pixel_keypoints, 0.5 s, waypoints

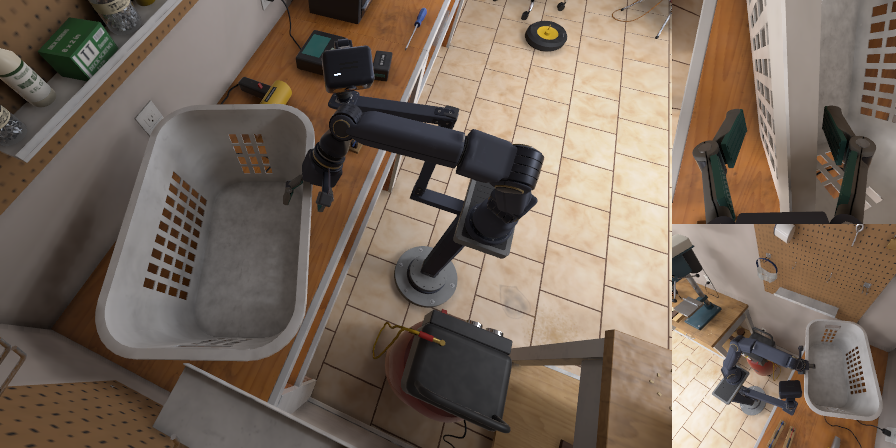R -72 -50 724, -40 57 72, -91 -18 -36, 70. Camera 856, -3 -41 -91

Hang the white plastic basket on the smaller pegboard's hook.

R485418513479476505451468517
